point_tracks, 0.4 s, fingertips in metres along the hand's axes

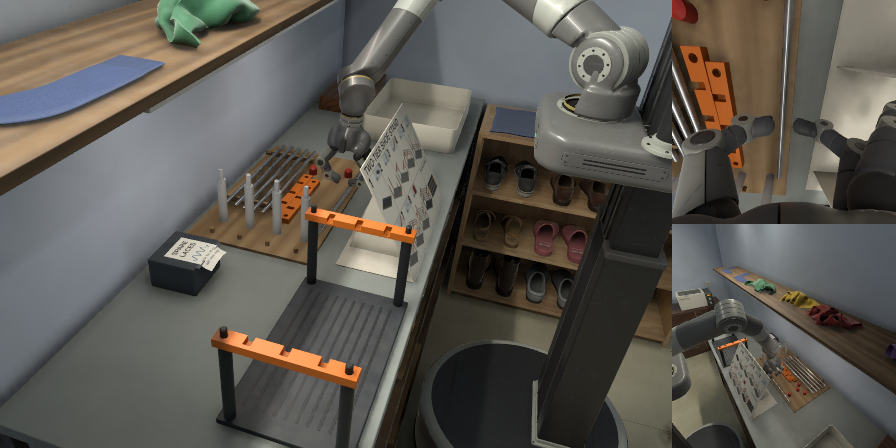R 22 -112 1557, -10 82 56, 94 26 -22, 22, tips 0 -24 158, 30 125 157, 0 21 160, -30 123 159. Base. Camera 820, 5 -84 -54
0: (347.9, 142.2, 1.490)
1: (335.8, 180.0, 1.561)
2: (350.2, 183.8, 1.552)
3 thumb: (0.000, -0.024, 0.158)
4 index: (0.030, 0.125, 0.157)
5 middle: (0.000, 0.021, 0.160)
6 ring: (-0.030, 0.123, 0.159)
base: (0.000, 0.000, 0.000)

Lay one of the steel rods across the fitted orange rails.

0: (346.9, 153.2, 1.508)
1: (334.9, 190.2, 1.580)
2: (349.1, 194.0, 1.570)
3 thumb: (0.000, -0.023, 0.157)
6 ring: (-0.030, 0.125, 0.157)
